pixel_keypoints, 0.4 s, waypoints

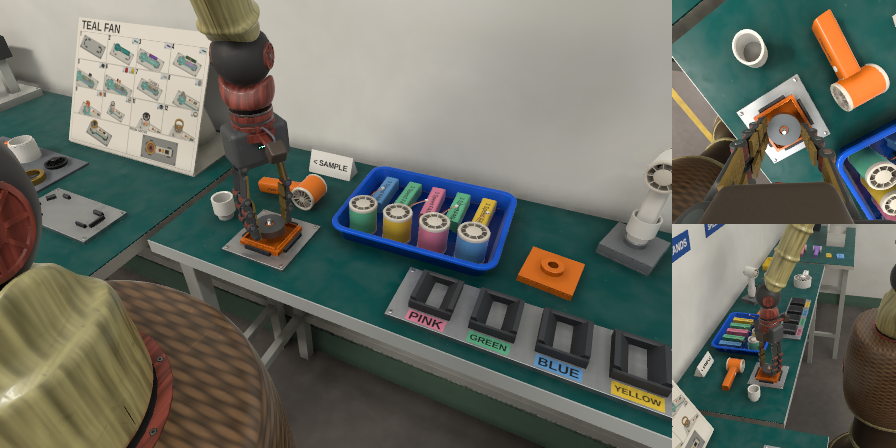R -117 -10 775, 4 79 61, 84 -36 41, 52. Camera 515, -4 -79 -62

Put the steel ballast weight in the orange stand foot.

R423407509416506511450487506
